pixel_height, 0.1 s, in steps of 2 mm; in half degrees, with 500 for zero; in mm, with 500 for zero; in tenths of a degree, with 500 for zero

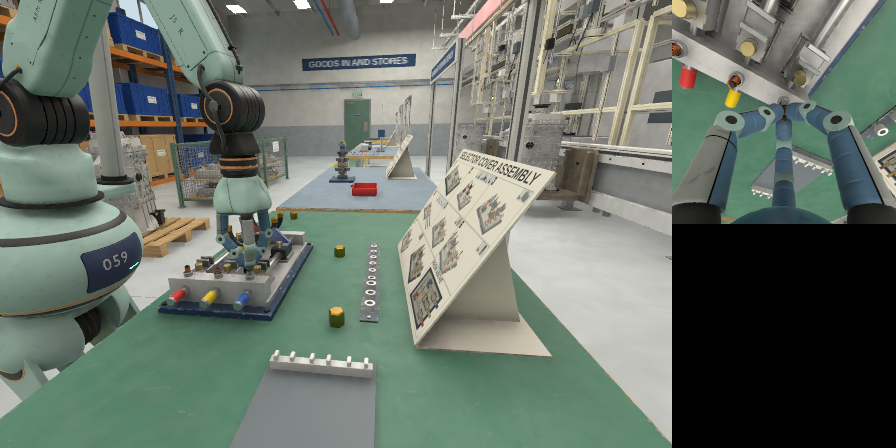R -158 221 512, -1 100 -1, 99 1 -14, 4, tips 0 -9 146, 9 5 146, -9 5 146. Base. Camera 1120, 0 29 96, 100 2 0

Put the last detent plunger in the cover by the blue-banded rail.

R248262447500500500496t500508495i488494493m512493492 B500500500
